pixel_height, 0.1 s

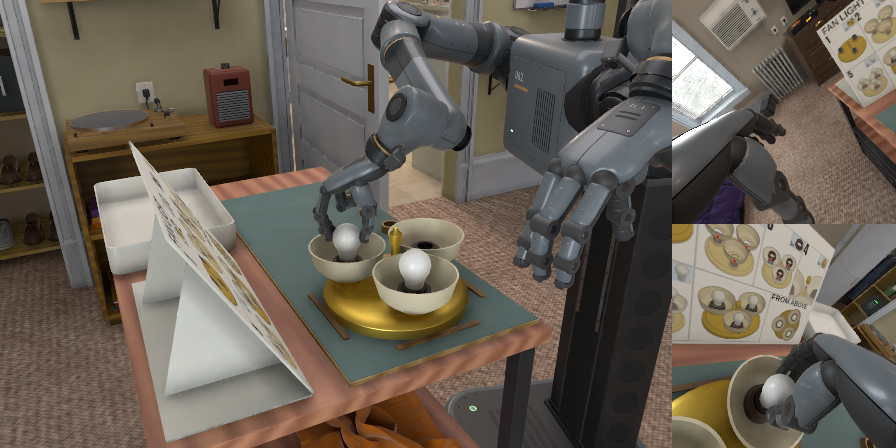R 3 396 842, 0 100 -1, -93 0 36, 39, tips 15 18 124, 26 74 125, 6 73 124, -14 42 57. L 218 241 474, 0 100 0, 88 0 48, 96, tips 17 13 122, 29 -106 123, 6 -107 125, -18 -107 121. Camera 518, -1 41 91, 100 3 0

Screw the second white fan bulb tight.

R345232121501542500485t502519497i499490498m500492498r500501500 L579243277500500500500
